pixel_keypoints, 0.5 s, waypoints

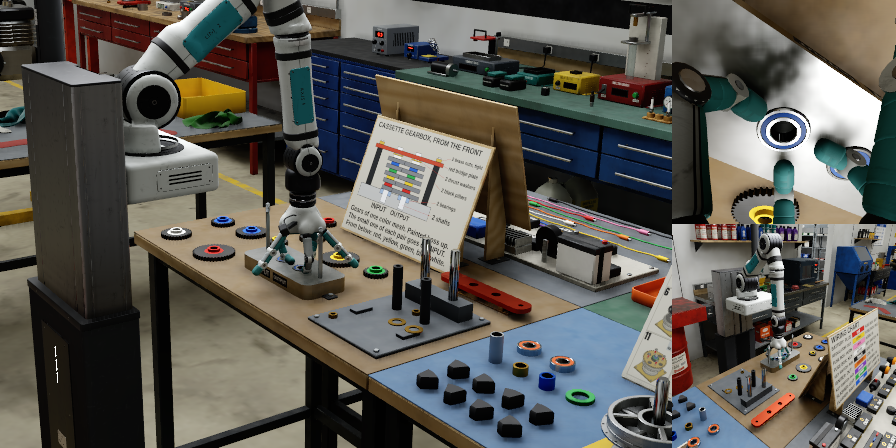R -76 98 2277, -2 95 30, -24 -30 93, 50, tips 0 -33 133, 110 -36 132, 20 26 133, -19 26 133, -113 -36 130. Base. Camera 817, 2 -95 -31

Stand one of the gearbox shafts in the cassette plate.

R466433488469516489462504487t500501501i503499497m499499500r501498500l501500500 B500500500
